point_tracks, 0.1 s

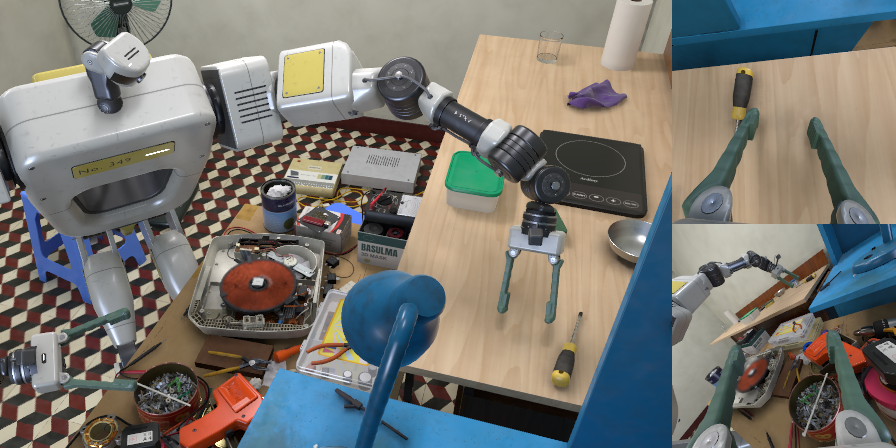R -390 233 1206, 96 -12 26, 23 87 -43, 124. L 374 168 1269, -10 99 13, -87 -15 48, 75. Camera 988, 0 -78 -62
0: (57.3, 359.4, 1.175)
1: (122.7, 312.0, 1.237)
2: (129.7, 385.8, 1.175)
10: (534.2, 248.9, 1.253)
11: (501.5, 303.7, 1.291)
12: (550.3, 314.2, 1.246)

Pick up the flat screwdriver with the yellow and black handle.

10: (540.2, 250.1, 1.253)
11: (514.4, 307.5, 1.282)
12: (554.2, 314.2, 1.245)
